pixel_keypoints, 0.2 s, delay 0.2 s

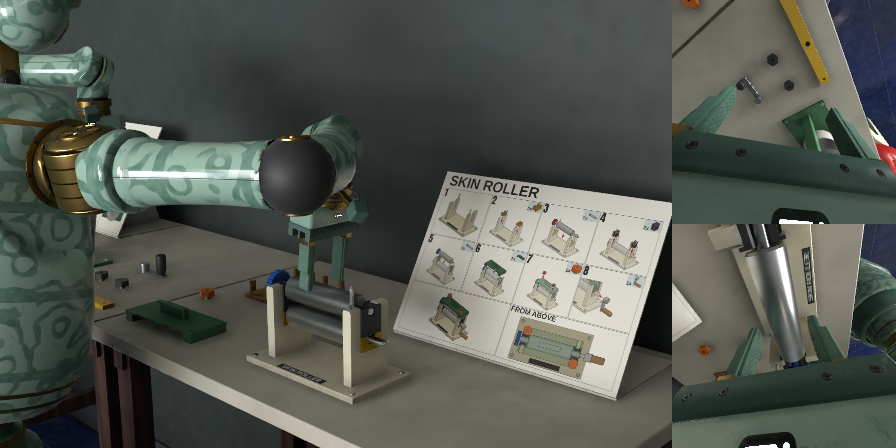R -21 82 1375, -8 95 31, -71 17 -68, 56. L -474 -97 1793, 2 97 22, -100 2 1, 110. Base. Camera 547, -1 -97 -23

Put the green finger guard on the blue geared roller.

R491460499501563500467579498 L259337500 B500500500
